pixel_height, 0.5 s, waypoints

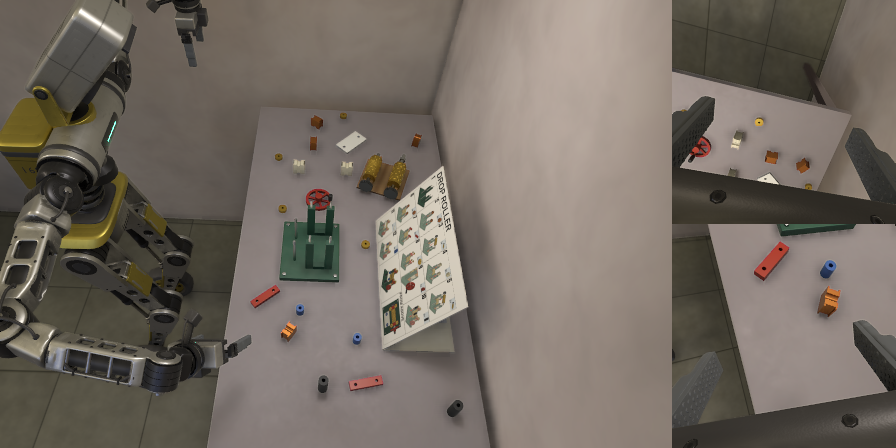R -194 1004 406, 33 73 59, 94 -33 -12, 110. L -343 771 1155, 0 100 0, -2 0 100, 110. Base. Camera 1166, 5 80 59, 100 -6 0

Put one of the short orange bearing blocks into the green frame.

R265329104514538533500 L195048395 B500500500
